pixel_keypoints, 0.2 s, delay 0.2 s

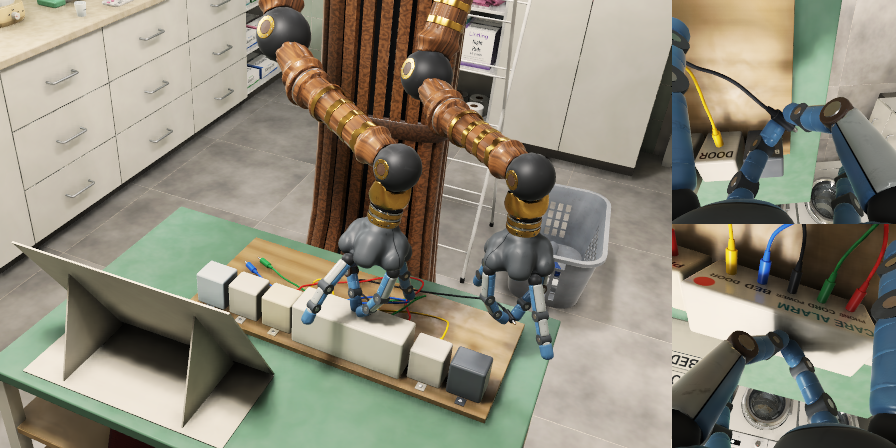R 43 151 1384, -22 87 43, 56 48 -67, 0, tips 0 -6 179, 126 0 173, 0 8 178, -115 0 177. L 326 168 1397, -1 88 47, 94 -15 29, 6, tips 0 12 177, 121 0 175, -1 -13 178, -123 0 175. Camera 1854, 5 -84 -55

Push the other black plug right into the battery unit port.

R537545505518623505524631505t500507497i503500498m500491495r500500500 L671554487666639482655637488t500475482i500500500m501537471r494500496
